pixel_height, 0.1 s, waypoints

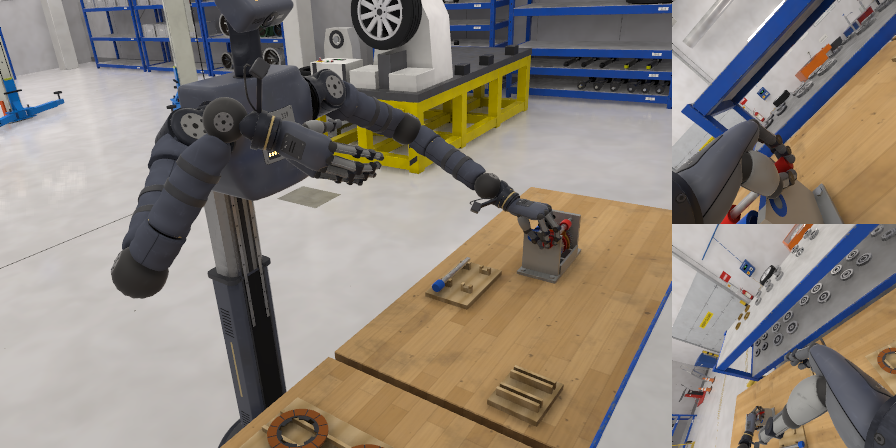R 10 276 942, 75 20 63, 53 37 -76, 96, tips 15 -12 123, 21 106 124, 4 106 125, -13 107 122, -28 104 102. L 500 712 1338, 40 87 -30, -56 49 67, 13, tips 16 -30 124, 24 -51 125, 7 -65 126, -10 -43 56, -22 -42 51. Base. Camera 827, -3 41 91, 100 8 0

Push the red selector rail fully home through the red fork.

R355140551t500500500 L546241116499498500511t500507500i501491499m500493499r500501501l500500500 B500500500
